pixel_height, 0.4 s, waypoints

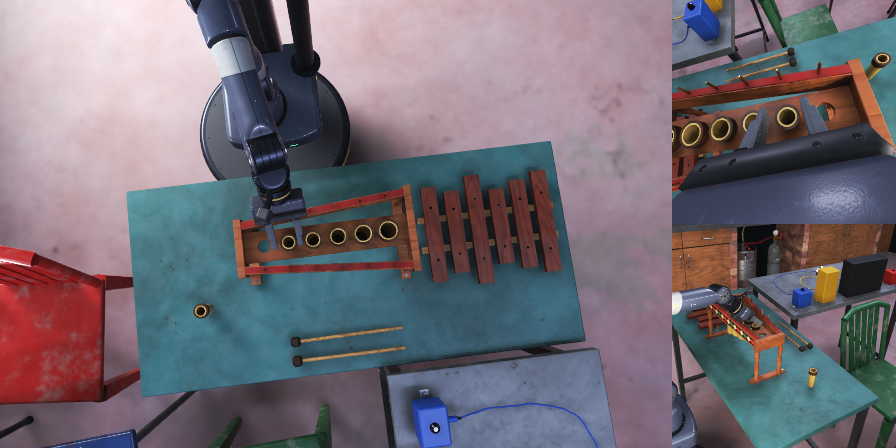R -106 1081 79, 13 69 -72, -98 -2 -19, 46. Base. Camera 1306, 0 99 11, 100 0 0

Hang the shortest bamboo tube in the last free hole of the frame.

R285239263500500500504 B500500500
